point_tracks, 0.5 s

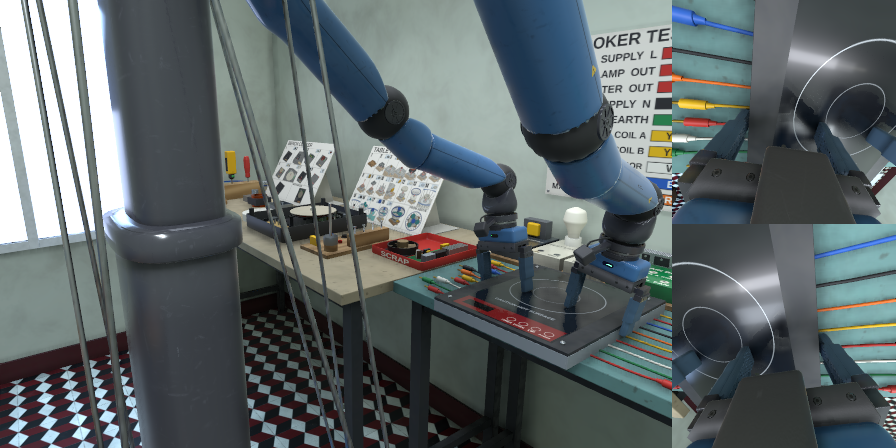R 486 166 866, -8 92 37, 56 35 -75, 94. L 373 128 1027, 11 99 10, 55 2 -83, 94. Base. Camera 412, -2 -97 -24
0: (616.3, 254.3, 0.821)
1: (568.1, 298.1, 0.909)
2: (628.6, 328.5, 0.823)
10: (500.5, 227.3, 1.015)
11: (527.9, 284.6, 0.980)
12: (483.6, 278.1, 1.075)
base: (0.000, 0.000, 0.000)

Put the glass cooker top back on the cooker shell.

0: (610.3, 251.2, 0.829)
1: (562.7, 294.3, 0.917)
2: (621.6, 324.5, 0.832)
10: (505.0, 227.0, 1.006)
11: (533.4, 284.6, 0.969)
12: (488.2, 278.6, 1.064)
